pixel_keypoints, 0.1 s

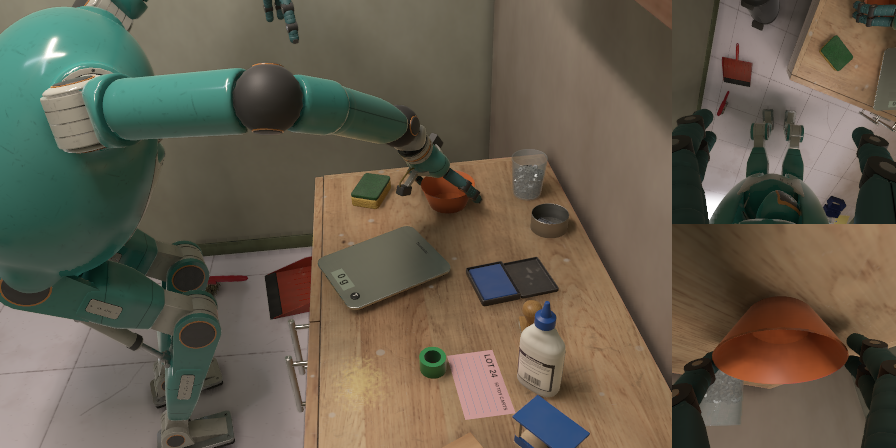R 223 -75 1246, 51 39 77, -68 -37 63, 116, tips 0 -66 146, 12 67 147, -12 67 147. L -101 -387 1212, 11 80 59, 31 53 -78, 126, tips 0 75 145, 12 -74 147, -12 -74 147. Camera 738, -11 -80 -59

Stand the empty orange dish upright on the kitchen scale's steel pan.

R587400500635457503586427497t500504500i500492500m500492500
